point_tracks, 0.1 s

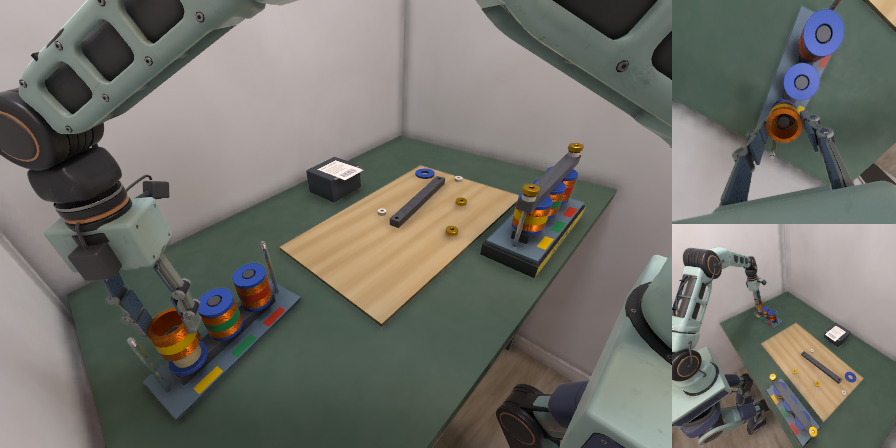R -242 136 455, 9 81 57, 100 -9 -3, 57. Base. Camera 1276, -9 -82 -57
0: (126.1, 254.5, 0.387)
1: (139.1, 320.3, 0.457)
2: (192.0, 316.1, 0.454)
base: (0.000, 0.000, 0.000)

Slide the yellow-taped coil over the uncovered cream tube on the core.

0: (133.2, 266.1, 0.397)
1: (147.2, 328.5, 0.467)
2: (193.9, 324.8, 0.465)
